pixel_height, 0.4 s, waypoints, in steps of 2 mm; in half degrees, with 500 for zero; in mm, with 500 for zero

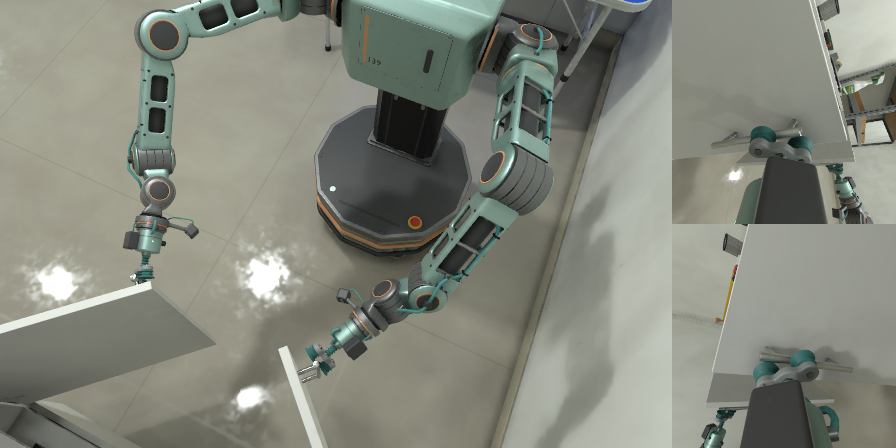R -410 993 320, -11 23 -97, -61 75 24, 40. L -38 985 150, -78 22 -59, -53 -75 41, 40. Camera 1761, 0 91 41, 100 0 0

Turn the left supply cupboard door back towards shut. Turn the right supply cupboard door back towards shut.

R145303384501513500500 L296369387500492500500
